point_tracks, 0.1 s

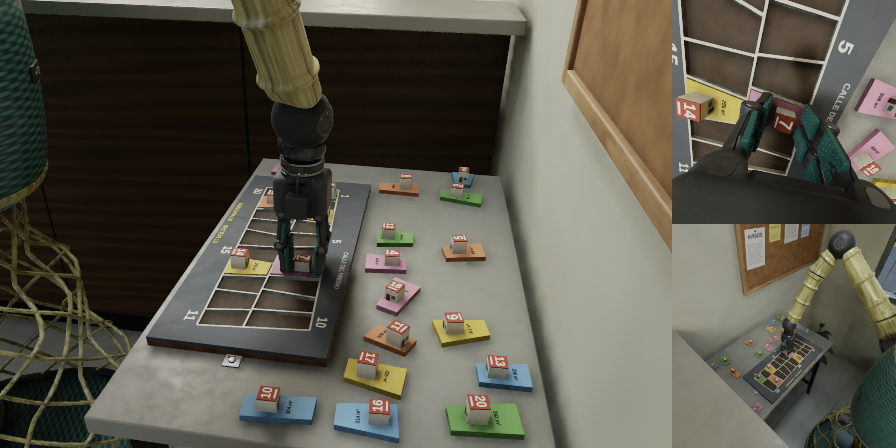R -52 52 929, -2 87 49, 99 9 -12, 40. Base. Camera 541, 1 -87 -49
0: (301.9, 188.0, 0.870)
1: (284.0, 253.8, 0.933)
2: (321.0, 257.6, 0.925)
base: (0.000, 0.000, 0.000)

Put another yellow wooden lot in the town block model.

0: (302.1, 176.3, 0.860)
1: (284.1, 243.6, 0.923)
2: (321.5, 247.3, 0.916)
